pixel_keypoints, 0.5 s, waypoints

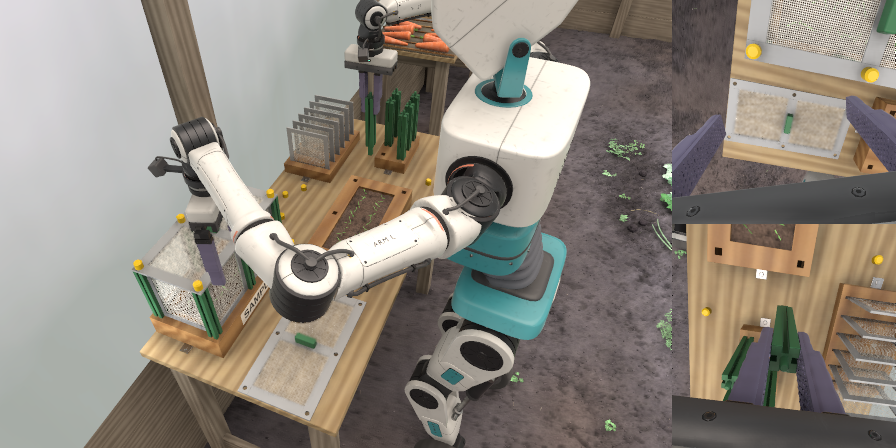R 96 -321 1406, 5 71 70, -91 -25 32, 24. L -211 53 984, 4 71 70, 7 -70 71, 128. Base. Camera 1025, -4 -71 -70

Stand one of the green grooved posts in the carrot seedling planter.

R500322400505386408497384403 L378471500 B500500500
